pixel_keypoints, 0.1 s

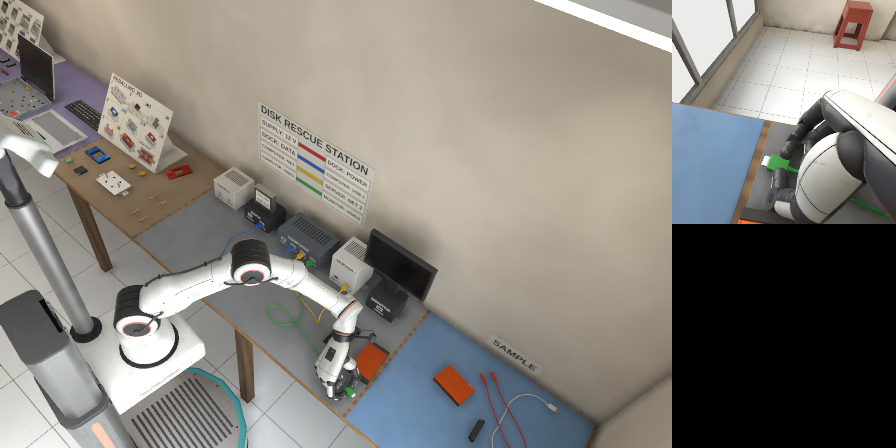R 39 556 1609, 33 79 51, -71 57 -42, 5, tips 25 45 155, 26 81 157, 9 62 91, -14 58 81, -31 59 74. Base. Camera 1550, 11 -67 -73

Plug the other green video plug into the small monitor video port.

R498714501512746500509751503t504530485i506473481m500503498r499503498l500501498 B500500500
